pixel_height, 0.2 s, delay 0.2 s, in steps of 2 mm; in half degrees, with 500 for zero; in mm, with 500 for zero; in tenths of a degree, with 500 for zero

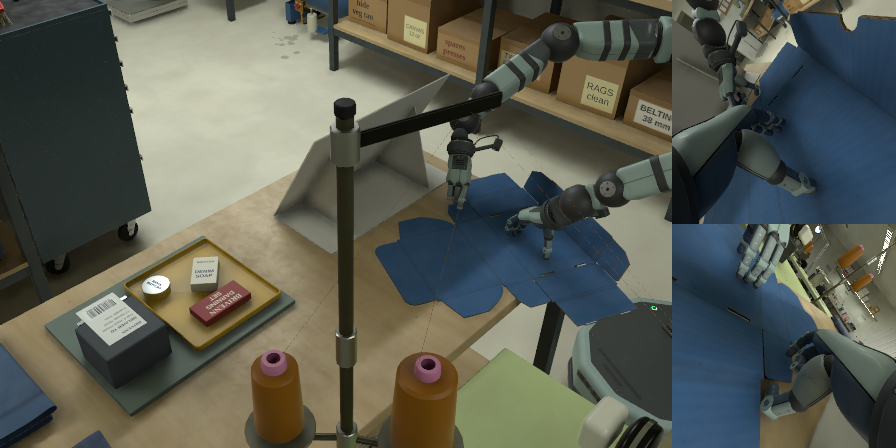R 277 983 1334, -3 98 -19, -21 -19 -96, 28, tips 13 11 90, 13 68 91, 6 37 63, -8 34 56. L 408 974 1186, -4 100 2, 47 4 -88, 79, tips 11 8 103, 18 -86 105, 4 -82 106, -10 -88 102. Base. Camera 1808, -1 61 79, 100 1 0

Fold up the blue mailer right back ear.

R458205411501500500500t499500500m500500499r499500500 L532250406496500495496t500495501i500500500m499497502 B500500500
